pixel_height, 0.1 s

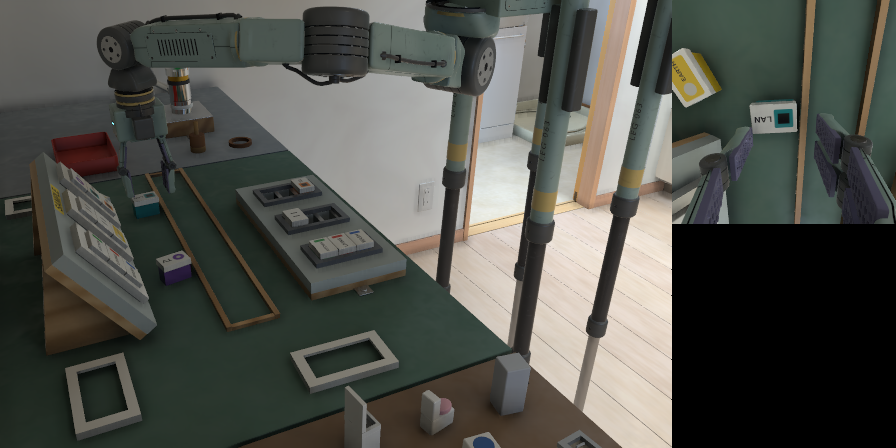R -335 475 1055, 1 100 1, 89 -1 45, 56. Base. Camera 540, 0 47 88, 100 0 0

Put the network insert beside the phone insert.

R142184062499494501500 B500500500
